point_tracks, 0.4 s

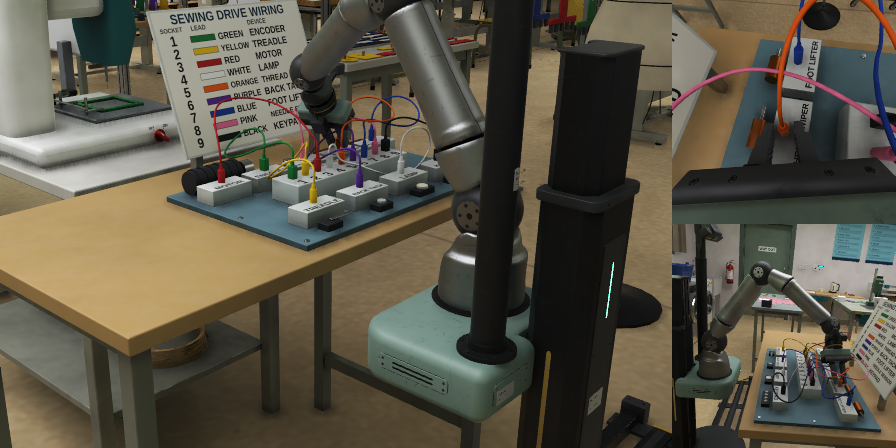R 4 -186 1887, 27 56 79, 89 17 -42, 24. Base. Camera 539, 1 -94 -34
0: (321.7, 104.4, 1.793)
1: (328.0, 138.9, 1.896)
2: (345.6, 141.3, 1.878)
base: (0.000, 0.000, 0.000)

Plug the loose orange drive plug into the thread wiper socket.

0: (322.7, 85.5, 1.779)
1: (327.5, 121.9, 1.882)
2: (345.6, 123.9, 1.865)
